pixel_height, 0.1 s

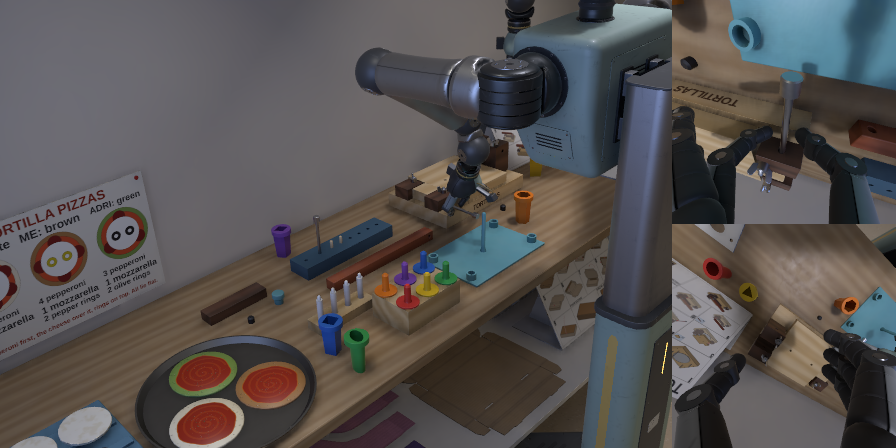R 450 628 1926, 0 100 0, -14 0 -99, 90, tips 0 -54 145, 23 53 146, 0 53 146, -23 53 147. L 255 885 1717, -10 88 46, -73 25 -63, 25, tips 0 22 145, 23 -97 133, 0 -21 147, -23 -97 134. Base. Camera 949, -4 47 88, 100 8 0

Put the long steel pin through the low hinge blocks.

R516083320t500500500i500501500m500500500r500500500 L456205064500500500501t500500500i500495496m500499500r500495496 B500500500
